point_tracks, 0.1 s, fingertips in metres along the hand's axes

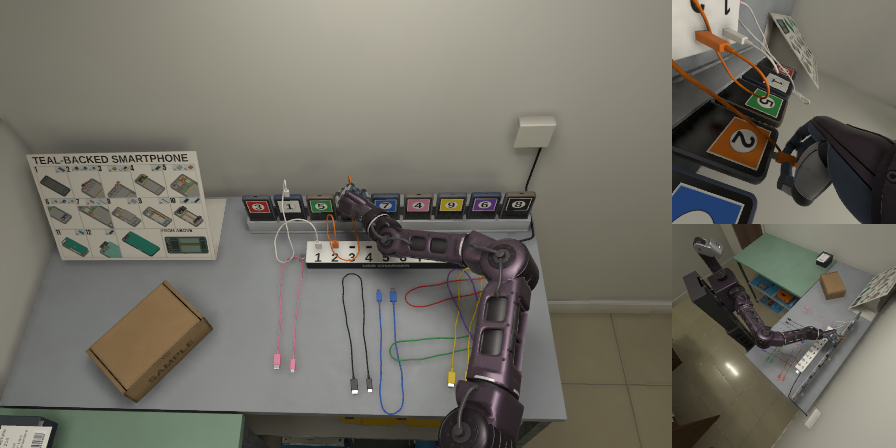R 42 -83 1306, 8 -67 74, -99 -13 -2, 0, tips 9 33 89, 15 51 91, 6 37 53, -8 36 47, -18 35 43. Base. Camera 1240, -8 -52 -85
0: (350.0, 222.0, 1.218)
1: (356.9, 188.8, 1.306)
2: (348.6, 187.7, 1.306)
3 thumb: (0.009, 0.033, 0.089)
4 index: (0.015, 0.051, 0.091)
5 middle: (0.006, 0.037, 0.053)
6 ring: (-0.008, 0.036, 0.047)
7 little: (-0.018, 0.035, 0.043)
base: (0.000, 0.000, 0.000)

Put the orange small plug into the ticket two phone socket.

0: (346.3, 222.3, 1.225)
1: (357.4, 189.7, 1.312)
2: (349.3, 187.9, 1.312)
3 thumb: (0.020, 0.060, 0.065)
4 index: (0.024, 0.020, 0.064)
5 middle: (0.006, 0.038, 0.053)
6 ring: (-0.009, 0.036, 0.048)
